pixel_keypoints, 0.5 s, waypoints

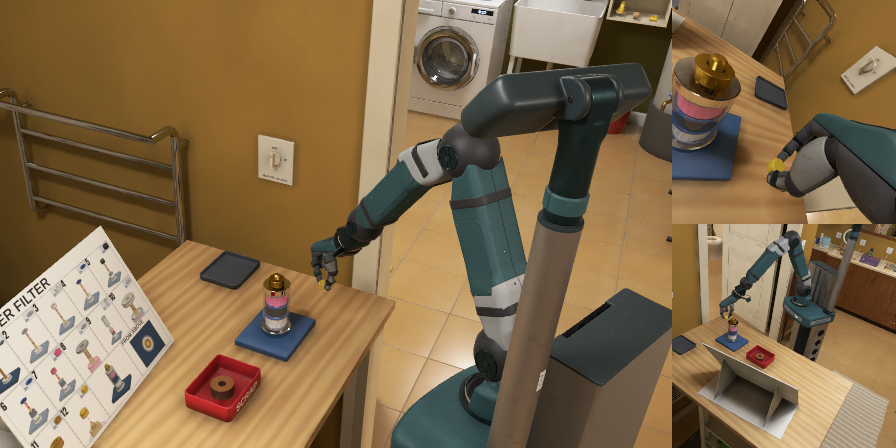R -28 131 1615, -5 86 50, -57 -44 69, 8, tips 15 31 124, 15 63 125, 7 45 63. Base. Camera 1020, 5 -87 -50

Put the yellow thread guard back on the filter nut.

R459481443461556447456550443t501514496i502485495m500500499 B500500500
